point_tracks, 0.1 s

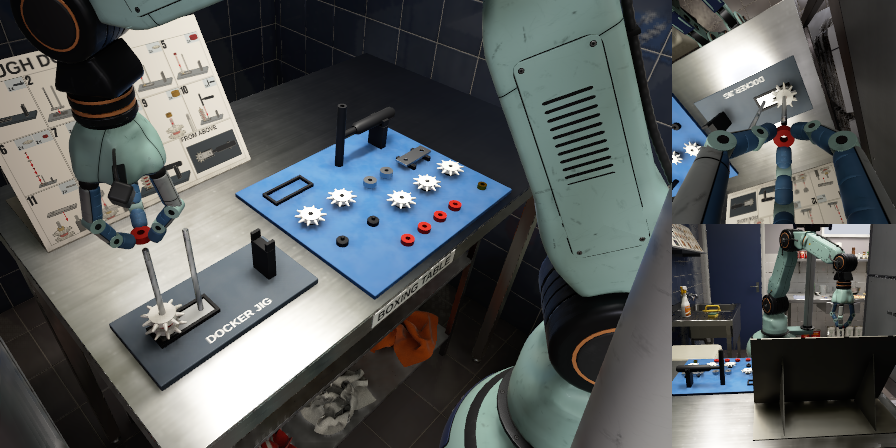R -231 6 593, -4 76 65, -99 -13 9, 19, tips 0 -17 146, 15 8 146, -16 9 147. Base. Camera 598, 4 -76 -65
0: (113.9, 139.8, 0.515)
1: (154.9, 230.4, 0.591)
2: (122.9, 226.1, 0.595)
3: (0.000, -0.017, 0.146)
4: (0.015, 0.008, 0.146)
5: (-0.016, 0.009, 0.147)
base: (0.000, 0.000, 0.000)

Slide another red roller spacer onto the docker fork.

0: (115.2, 147.6, 0.515)
1: (149.9, 236.4, 0.591)
2: (130.1, 233.8, 0.594)
3: (0.000, -0.013, 0.145)
4: (0.009, 0.005, 0.144)
5: (-0.008, 0.005, 0.144)
